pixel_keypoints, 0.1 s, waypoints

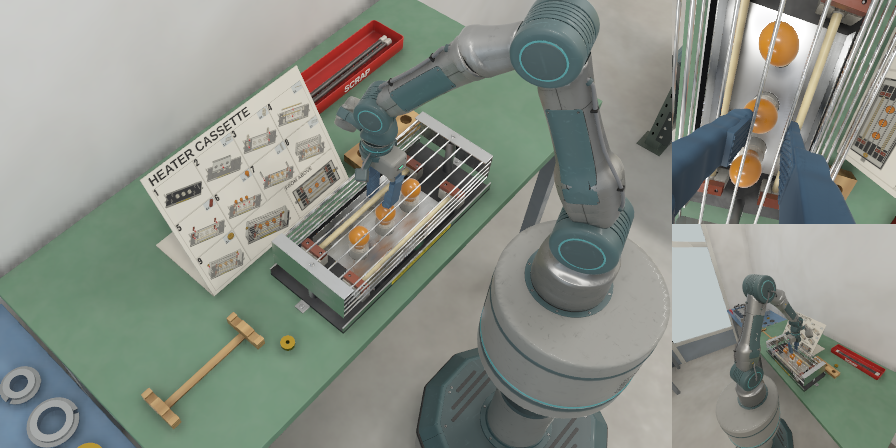R 82 -70 1557, 1 58 82, -73 -55 40, 31. Base. Camera 1347, -2 -58 -82

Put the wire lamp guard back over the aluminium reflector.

R538396504545460504531444502 B500500500
